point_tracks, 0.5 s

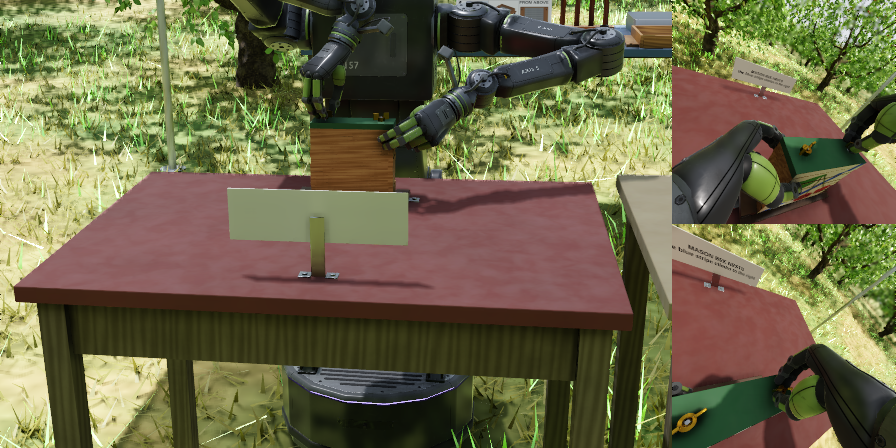R -20 -229 1995, 2 95 32, -77 22 -60, 10, tips 15 35 124, 23 58 124, 6 61 126, -10 41 58, -21 40 52. L 108 -177 1995, -85 42 32, 18 -34 92, 49, tips 16 -15 124, 25 -80 126, 7 -79 125, -10 -43 56, -22 -42 50. Base. Camera 616, -2 -95 -32
0: (323.9, 51.5, 1.957)
1: (330.8, 109.4, 2.004)
2: (319.5, 111.6, 1.986)
3: (0.015, 0.035, 0.124)
4: (0.023, 0.058, 0.124)
5: (0.006, 0.061, 0.126)
6: (-0.010, 0.041, 0.058)
7: (-0.021, 0.040, 0.052)
10: (440.0, 109.7, 1.957)
11: (389.9, 131.9, 2.027)
12: (385.6, 140.9, 1.963)
13: (0.016, -0.015, 0.124)
14: (0.025, -0.080, 0.126)
15: (0.007, -0.079, 0.125)
16: (-0.010, -0.043, 0.056)
17: (-0.022, -0.042, 0.050)
base: (0.000, 0.000, 0.000)

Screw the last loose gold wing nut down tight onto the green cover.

0: (324.2, 41.1, 1.954)
1: (324.2, 98.8, 2.008)
2: (326.6, 102.0, 1.977)
3: (0.015, 0.032, 0.124)
4: (0.024, 0.060, 0.125)
5: (0.006, 0.060, 0.125)
6: (-0.010, 0.040, 0.066)
7: (-0.022, 0.039, 0.060)
10: (439.4, 110.1, 1.958)
11: (389.1, 133.3, 2.022)
12: (385.7, 140.4, 1.971)
13: (0.017, -0.050, 0.114)
14: (0.022, -0.058, 0.122)
15: (0.006, -0.061, 0.120)
